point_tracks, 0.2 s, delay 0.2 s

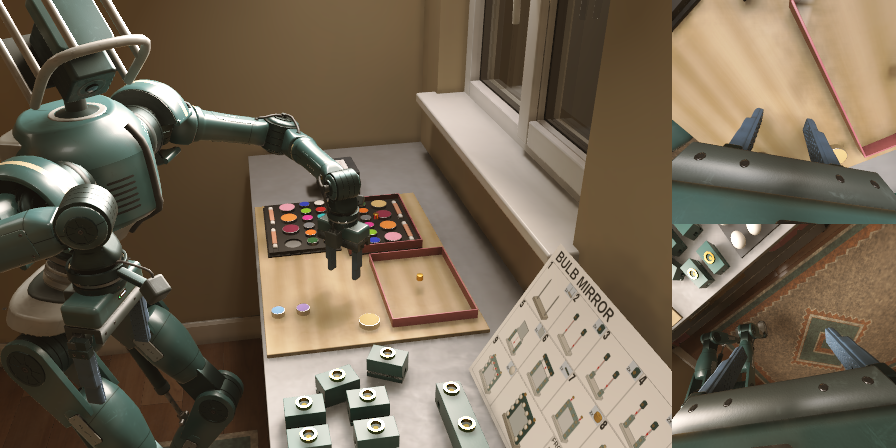R -275 175 870, 3 88 47, -21 47 -86, 110. L 18 100 1522, 2 87 49, 79 28 -55, 57. Base. Camera 878, -3 -88 -48
0: (100.6, 281.6, 0.813)
1: (142.2, 329.8, 0.925)
2: (92.5, 395.6, 0.814)
10: (342.2, 220.8, 1.464)
11: (356.9, 273.5, 1.501)
12: (329.6, 262.4, 1.543)
base: (0.000, 0.000, 0.000)

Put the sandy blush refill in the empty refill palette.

0: (100.5, 281.7, 0.812)
1: (142.2, 329.8, 0.925)
2: (92.5, 395.7, 0.814)
10: (358.7, 240.2, 1.389)
11: (374.0, 295.2, 1.425)
12: (344.8, 283.2, 1.467)
